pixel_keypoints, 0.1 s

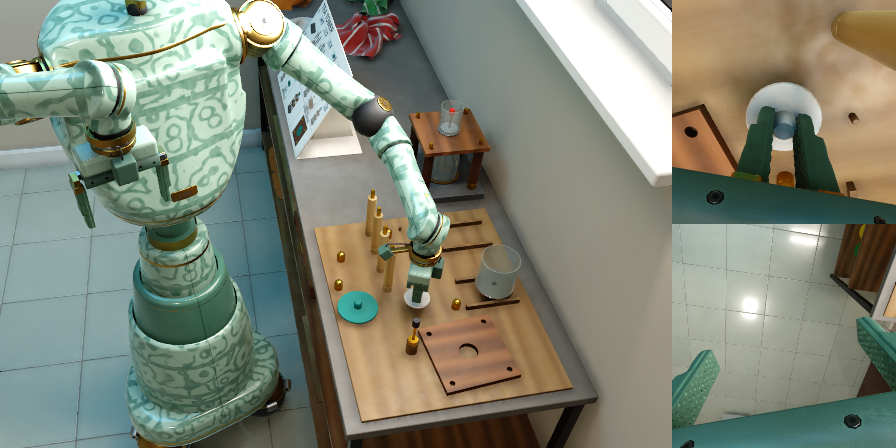R -321 -29 1119, -3 72 69, 85 -35 40, 110. L 185 157 1644, -3 72 70, 25 -67 70, 17. Base. Camera 1314, 3 -71 -70

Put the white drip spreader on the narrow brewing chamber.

R278377500 L590516498585564497584578500
